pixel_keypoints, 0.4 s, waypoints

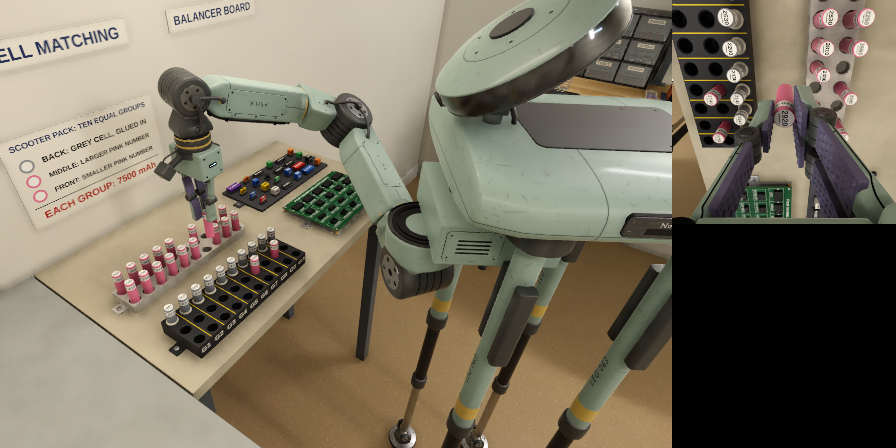R -264 -27 863, -4 80 60, -84 -36 42, 16. Base. Camera 668, 4 -80 -60

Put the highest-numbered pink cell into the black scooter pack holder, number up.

R381445428395529435383520433 B500500500
